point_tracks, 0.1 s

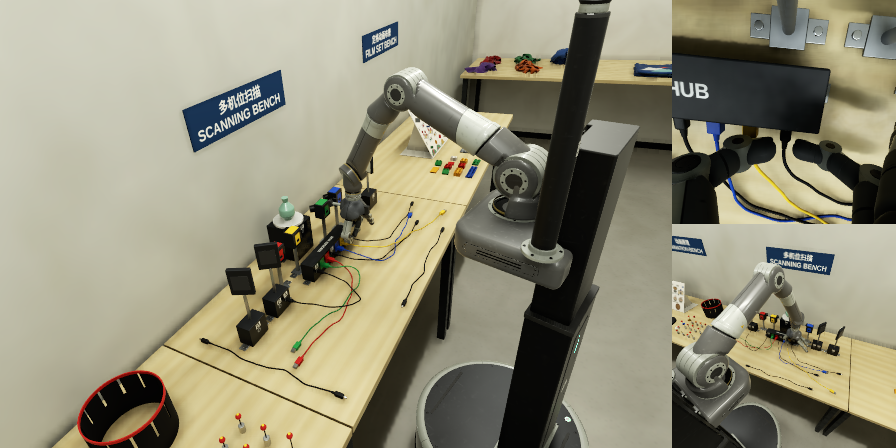R 66 54 1648, 2 86 51, 43 -47 78, 16, tips 0 -20 157, 30 120 161, 0 19 160, -30 124 157. Base. Camera 956, -8 -85 -52
0: (352.0, 209.8, 1.588)
1: (350.1, 239.2, 1.634)
2: (353.8, 234.6, 1.662)
3: (0.000, -0.020, 0.157)
4: (0.030, 0.120, 0.161)
5: (0.000, 0.019, 0.160)
6: (-0.030, 0.124, 0.157)
base: (0.000, 0.000, 0.000)

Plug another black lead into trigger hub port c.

0: (352.2, 209.6, 1.587)
1: (350.2, 239.2, 1.633)
2: (354.2, 234.3, 1.663)
3: (0.000, -0.022, 0.158)
4: (0.030, 0.124, 0.157)
5: (0.000, 0.020, 0.160)
